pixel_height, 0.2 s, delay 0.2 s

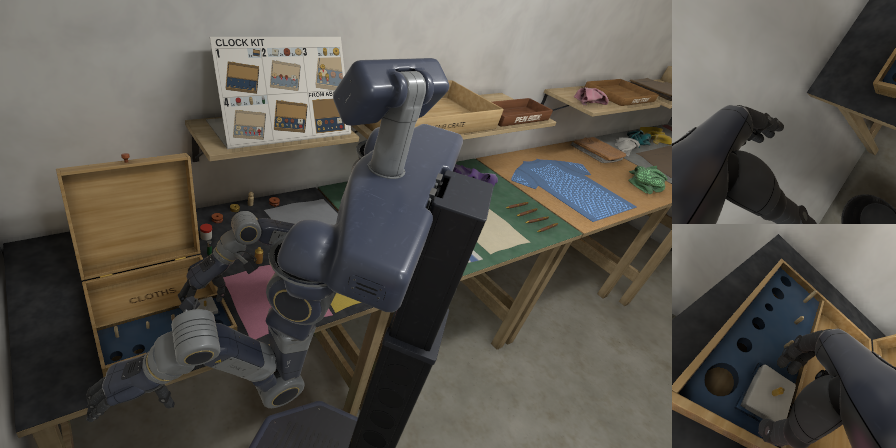R -203 936 861, 0 100 0, -85 0 -52, 60, tips 15 9 124, 24 84 125, 6 84 125, -10 41 64, -22 40 57. L -241 801 481, 0 100 1, 100 0 6, 96, tips 15 12 123, 21 -106 124, 4 -106 125, -13 -107 122, -28 -104 102. Base. Camera 996, 9 59 80, 99 -15 0

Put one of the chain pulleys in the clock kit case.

R204290099500500500499t500501500i500500500m500499500r500500502l501500502 B500500500
